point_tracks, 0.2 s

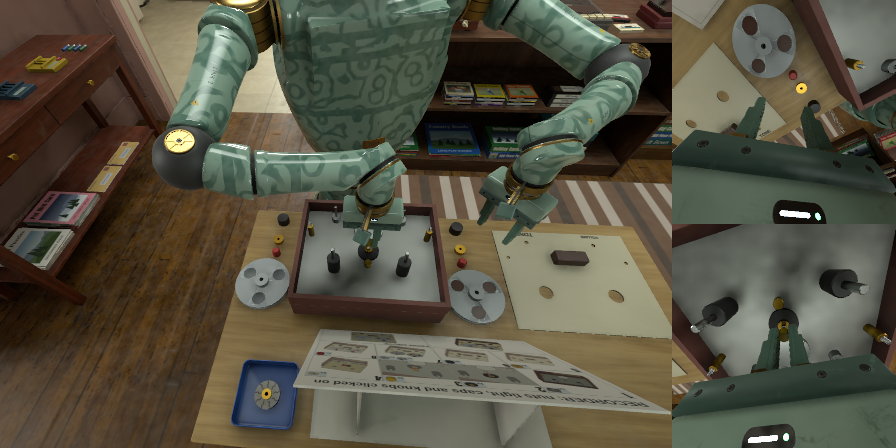R 72 37 671, 2 60 80, -100 -5 7, 14. L 325 9 629, 3 61 80, -59 -63 50, 50. Base. Camera 671, -3 -60 -80
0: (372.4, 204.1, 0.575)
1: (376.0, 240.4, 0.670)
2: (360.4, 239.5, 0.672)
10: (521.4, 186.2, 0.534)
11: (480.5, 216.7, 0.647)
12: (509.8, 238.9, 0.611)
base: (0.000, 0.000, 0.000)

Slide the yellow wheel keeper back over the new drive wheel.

0: (371.9, 207.9, 0.584)
1: (372.5, 243.0, 0.679)
2: (363.4, 242.5, 0.681)
10: (521.5, 186.5, 0.534)
11: (480.5, 216.9, 0.647)
12: (509.8, 239.1, 0.611)
